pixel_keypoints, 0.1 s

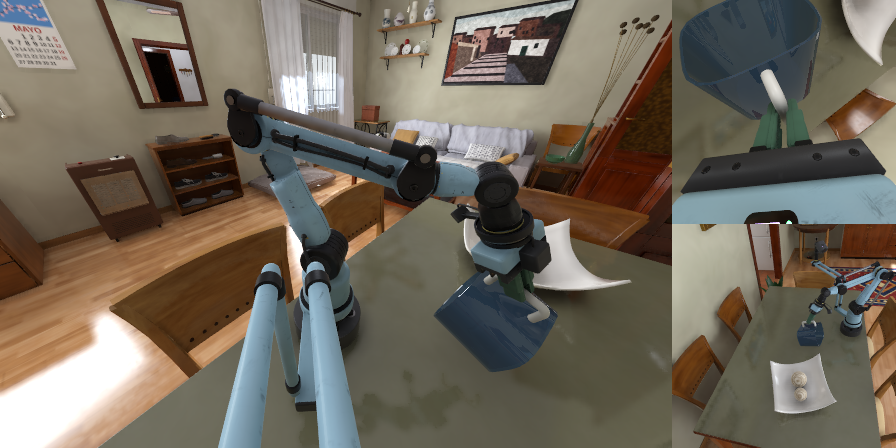R 314 110 386, 50 76 41, 78 -60 18, 13. Camera 1235, 0 -86 -52

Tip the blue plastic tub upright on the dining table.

R694535397690614449699605436
